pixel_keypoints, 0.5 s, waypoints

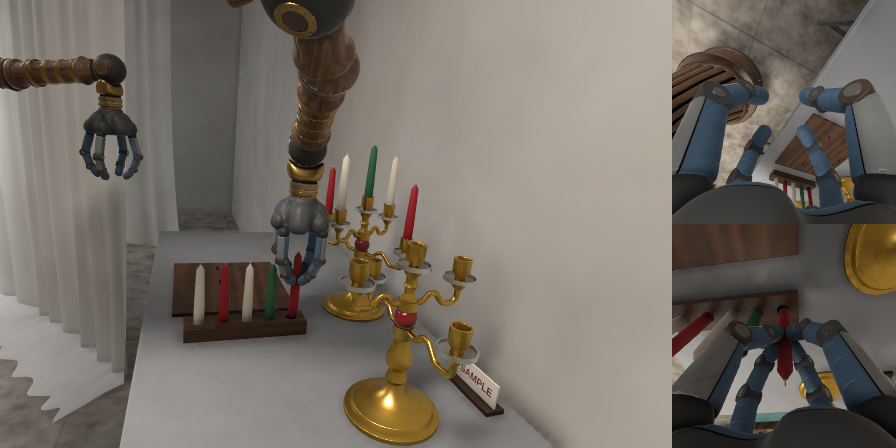R -89 114 910, -11 97 24, 85 21 -47, 12, tips 0 -15 179, 16 0 178, 0 17 179, -16 0 179. L -650 -151 1193, -11 97 24, -5 -24 97, 59, tips 0 40 179, 39 0 179, 0 -39 179, -39 0 179. Camera 468, 11 -97 -24

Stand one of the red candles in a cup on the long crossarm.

R505418322493511326502515330t500516490i479500487m500476485r521500487 L276358500282419496271424503t500501500i500500500m500500500r500500500
